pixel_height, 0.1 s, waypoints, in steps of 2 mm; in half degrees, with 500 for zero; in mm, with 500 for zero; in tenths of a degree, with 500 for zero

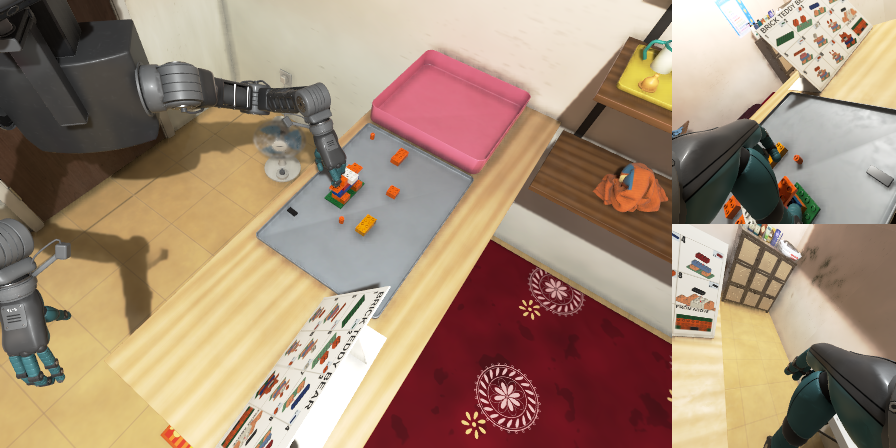R -470 770 220, 0 100 0, 21 0 -98, 96, tips 15 -12 123, 21 106 124, 4 106 125, -13 107 122. L 24 884 742, 1 100 0, -54 1 84, 37, tips 15 -10 117, 16 -79 111, 6 -43 74, -10 -40 66. Base. Camera 1781, 5 83 55, 100 -5 0

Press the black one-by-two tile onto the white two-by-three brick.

R060344505 L319180446500526501487t501489489i501510496m500500500r500500498 B500500500
